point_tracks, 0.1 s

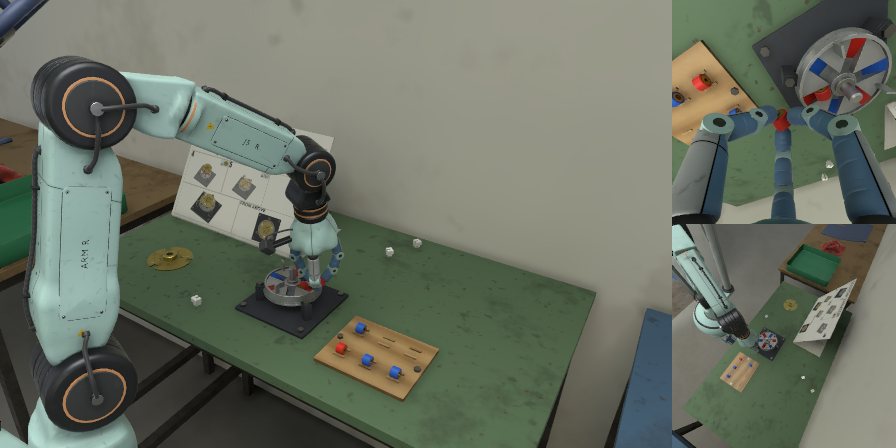R -36 103 1041, 5 80 60, 0 -60 80, 14, tips 0 -16 146, 11 6 145, -15 7 146. Base. Camera 1523, 2 -88 -47
0: (311.6, 226.8, 0.970)
1: (315.8, 283.5, 1.028)
2: (316.3, 271.3, 1.055)
3: (0.000, -0.016, 0.146)
4: (0.011, 0.006, 0.145)
5: (-0.015, 0.007, 0.146)
base: (0.000, 0.000, 0.000)

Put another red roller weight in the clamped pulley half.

0: (305.8, 222.1, 0.978)
1: (309.7, 278.9, 1.034)
2: (307.9, 268.8, 1.059)
3: (0.000, -0.015, 0.145)
4: (0.010, 0.006, 0.145)
5: (-0.013, 0.005, 0.145)
